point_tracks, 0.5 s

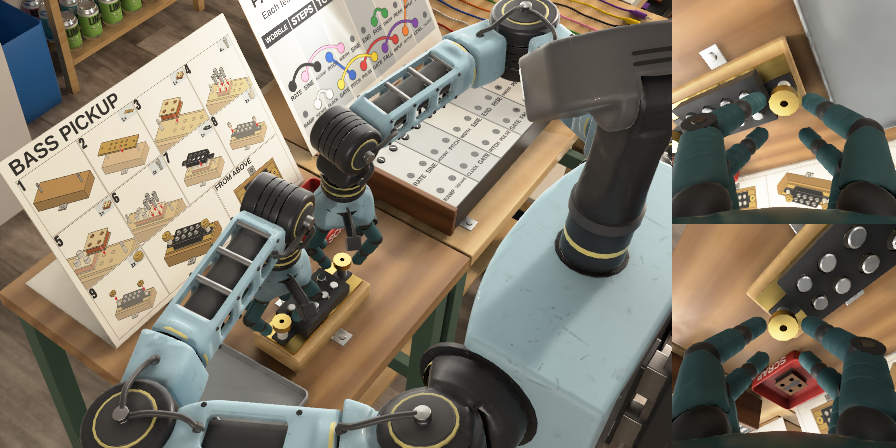R 5 36 1251, -3 63 78, -98 12 -14, 29, tips 19 -23 131, 19 23 131, -19 22 131, -19 -22 131. L -81 115 1175, -7 60 79, -87 36 -34, 30, tips 18 23 131, 19 -23 131, -19 -23 131, -19 23 131. Base. Camera 1016, 1 -68 -73
0: (341.8, 192.6, 1.158)
1: (355.6, 245.7, 1.255)
2: (321.8, 250.1, 1.248)
3: (0.019, -0.023, 0.131)
4: (0.019, 0.023, 0.131)
5: (-0.019, 0.022, 0.131)
6: (-0.019, -0.022, 0.131)
10: (275.7, 257.8, 1.079)
11: (257.9, 316.5, 1.166)
12: (291.2, 302.0, 1.183)
13: (0.018, 0.023, 0.131)
14: (0.019, -0.023, 0.131)
15: (-0.019, -0.023, 0.131)
16: (-0.019, 0.023, 0.131)
base: (0.000, 0.000, 0.000)

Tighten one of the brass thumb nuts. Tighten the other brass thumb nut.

0: (339.8, 194.1, 1.157)
1: (349.8, 242.6, 1.259)
2: (320.0, 255.1, 1.242)
10: (274.1, 257.2, 1.080)
11: (257.7, 322.1, 1.160)
12: (283.8, 299.9, 1.186)
13: (0.018, 0.024, 0.131)
14: (0.019, -0.024, 0.131)
